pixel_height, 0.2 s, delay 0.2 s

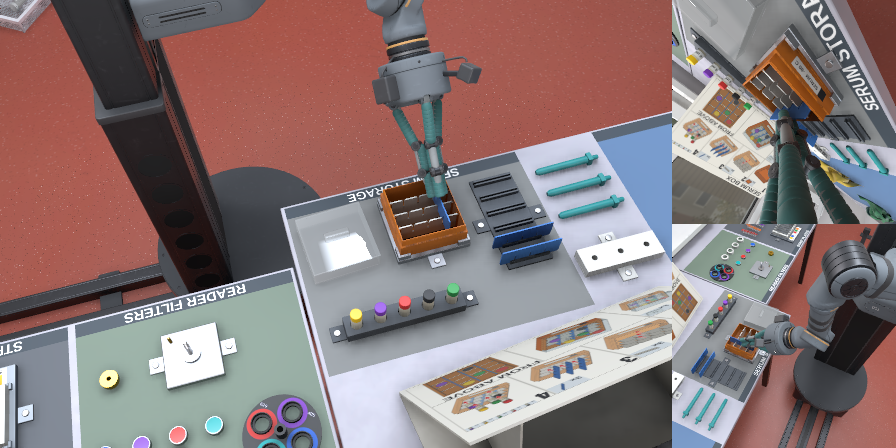R 104 851 608, 19 66 -73, -18 75 64, 2. Camera 924, -5 84 54, 100 6 0

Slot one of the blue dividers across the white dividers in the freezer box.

R436192063500500500498
